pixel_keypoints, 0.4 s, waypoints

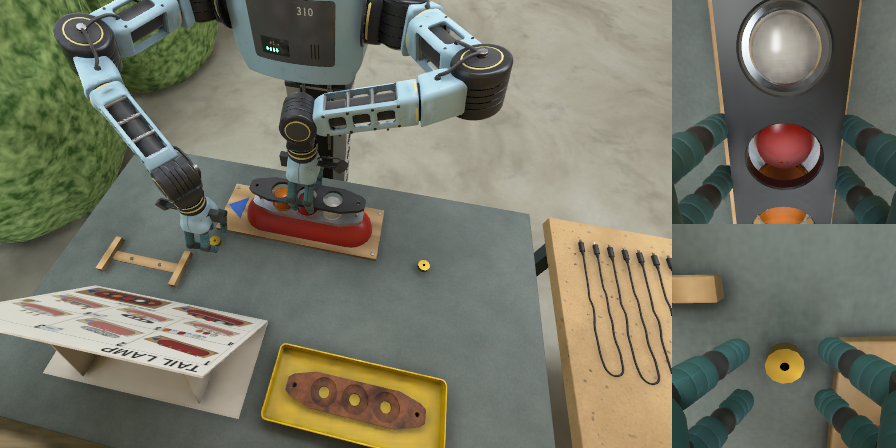R -304 31 817, -1 53 85, 21 -83 52, 40, tips 18 -28 131, 19 28 131, -19 28 131, -19 -28 131. L -68 -70 778, -1 53 85, -21 83 -52, 61, tips 18 39 131, 19 -38 131, -19 -38 131, -19 39 131. Base. Camera 1570, 1 -53 -85

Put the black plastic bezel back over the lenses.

R360476504373530507381505500t500505500i500495500m500495500r500506500 L467402508467472512474439502t500491499i500515499m500515498r500484498 B500500500
